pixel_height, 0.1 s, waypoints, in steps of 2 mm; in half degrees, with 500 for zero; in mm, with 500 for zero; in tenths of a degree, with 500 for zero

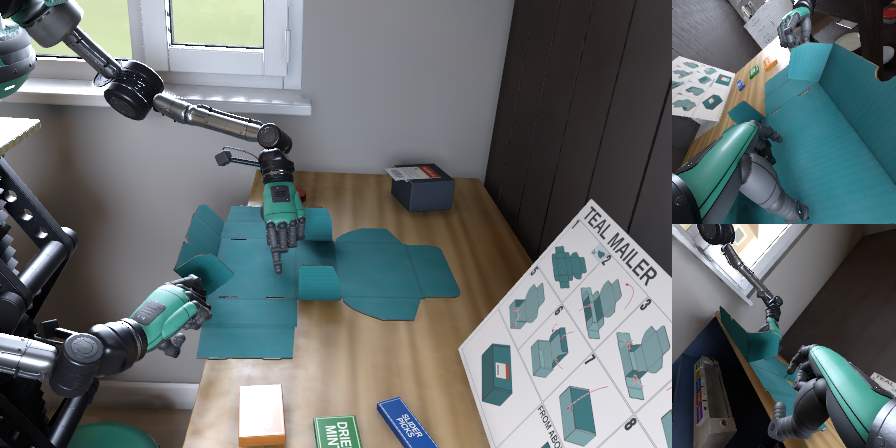R -190 553 788, 39 70 60, 35 -72 60, 28, tips 16 17 106, 16 76 107, 6 43 74, -10 40 66, -22 39 60. L -89 565 1041, 1 100 -1, -22 1 98, 68, tips 15 11 122, 15 -101 125, 6 -44 74, -10 -40 66, -21 -39 60. Base. Camera 1419, 2 43 90, 100 -5 0

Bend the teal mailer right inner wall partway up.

R203333424499500500499t500500500i500500501m501499500r500500500l500500500 L273256424501500500485t501498502i501509502m500500500r500500499l500500499 B500500500
